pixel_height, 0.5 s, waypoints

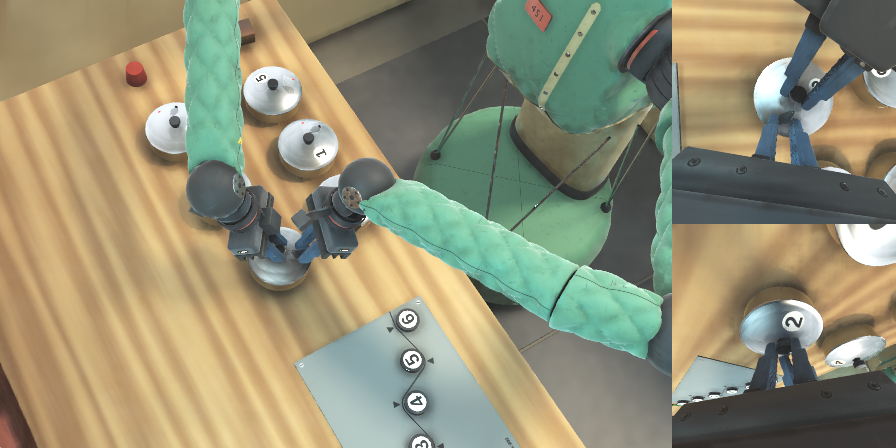R -9 1407 663, 46 89 -4, 10 -1 100, 19. L 36 1417 665, -43 90 -11, -25 0 97, 16. Camera 1470, 6 89 45, 100 -6 0

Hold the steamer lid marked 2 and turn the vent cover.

R277247063499499501491 L304239053500499500499
